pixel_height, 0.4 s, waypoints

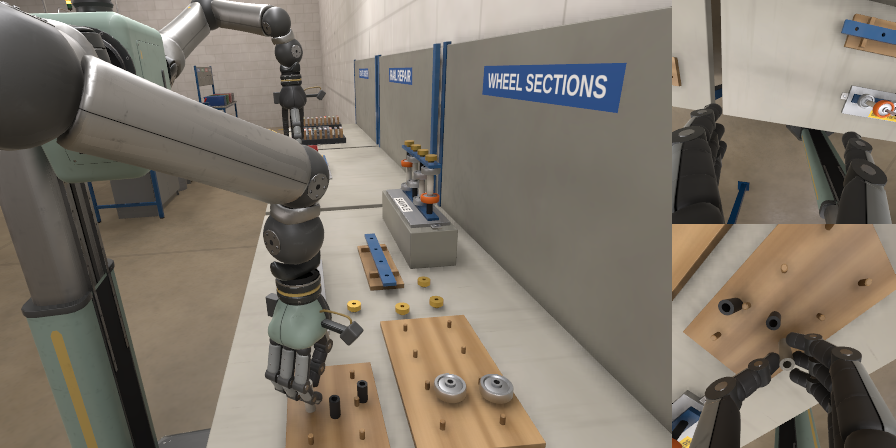R -61 428 493, 1 100 -1, -53 0 -85, 10, tips 0 -12 143, 23 11 145, 0 16 146, -23 12 145. L -126 186 1242, 0 100 0, 18 0 -98, 126, tips 0 76 145, 23 -74 147, 0 -74 147, -23 -74 147. Base. Camera 488, -2 35 94, 100 5 0

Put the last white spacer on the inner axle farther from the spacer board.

R307362089500500500490t500507498i500495499m500491498r500495500 L295137302 B500500500
